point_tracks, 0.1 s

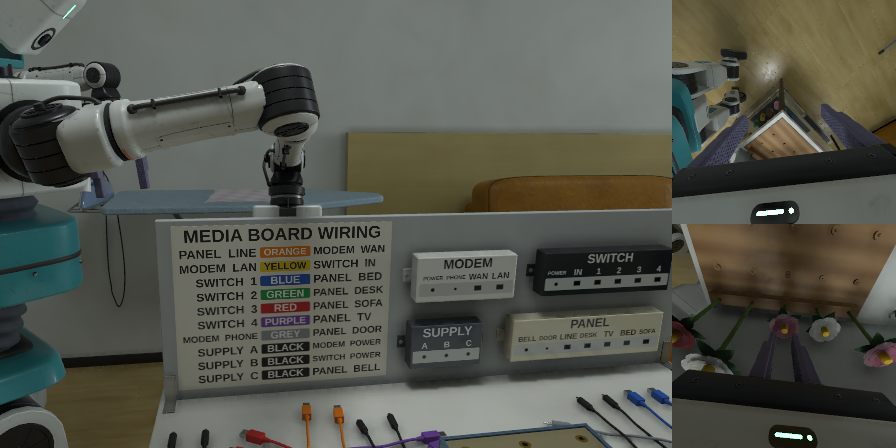R -90 132 1031, 2 99 -10, 99 -1 13, 26. L -501 -85 1296, 12 98 17, 39 -21 90, 128. Base. Camera 538, 2 -97 -23
0: (286.3, 229.4, 1.043)
1: (274.7, 293.3, 1.028)
2: (299.1, 292.7, 1.034)
10: (113.1, 136.1, 1.275)
11: (144.8, 182.7, 1.362)
12: (98.6, 192.0, 1.230)
base: (0.000, 0.000, 0.000)

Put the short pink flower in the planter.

0: (285.7, 232.0, 1.039)
1: (274.1, 296.1, 1.024)
2: (298.6, 295.5, 1.030)
10: (113.1, 136.1, 1.275)
11: (144.8, 182.7, 1.362)
12: (98.6, 192.0, 1.229)
